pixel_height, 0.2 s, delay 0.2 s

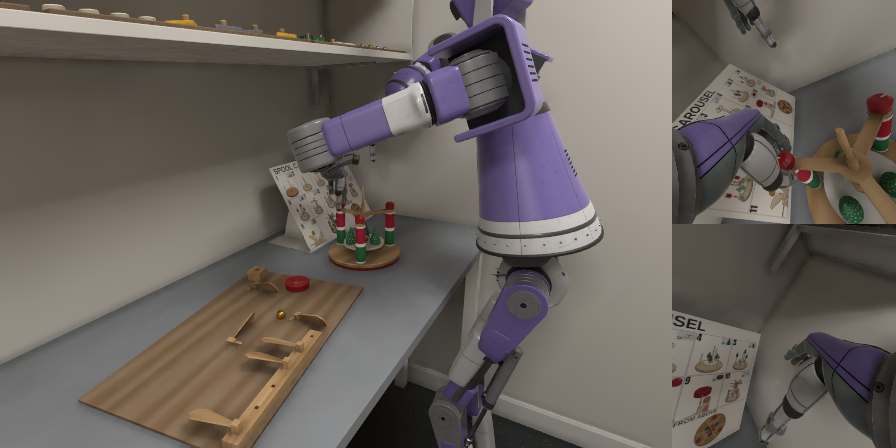R 111 210 1393, -5 91 42, -11 -42 90, 96, tips 15 -12 123, 21 106 124, 4 106 125, -13 107 122. L -1 346 1180, 1 100 1, -14 1 -99, 29, tips 15 -25 124, 24 -68 126, 6 -69 126, -10 -42 57. Base. Camera 501, -1 33 94, 100 4 0

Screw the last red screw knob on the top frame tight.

R369148291500500500500t500500500i500500500r500500500 L339203156501461499501t501500500i500500500m500500500r500502507 B500500500
